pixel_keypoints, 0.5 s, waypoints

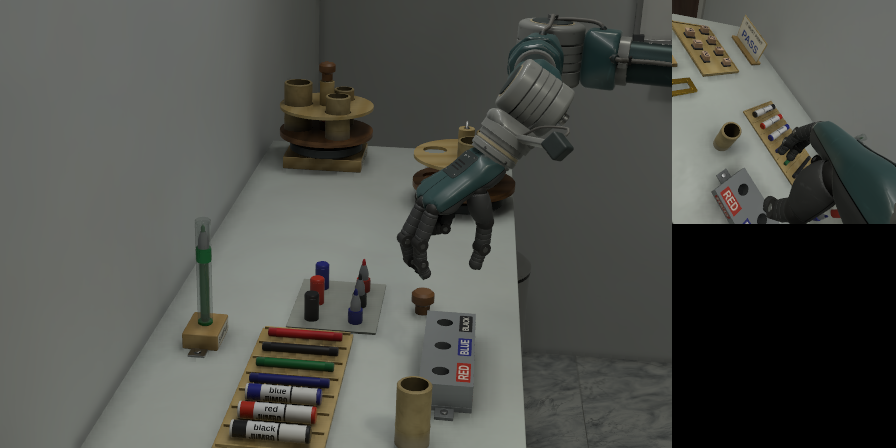R 137 47 1360, -1 92 38, -96 10 -27, 54, tips 15 12 124, 24 81 125, 7 81 125, -10 40 66, -21 39 60. Base. Camera 723, 2 -93 -36

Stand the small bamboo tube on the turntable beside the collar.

R588512449615652447550658452t500499500i500500500m500500500r500500499l500500500 B500499500
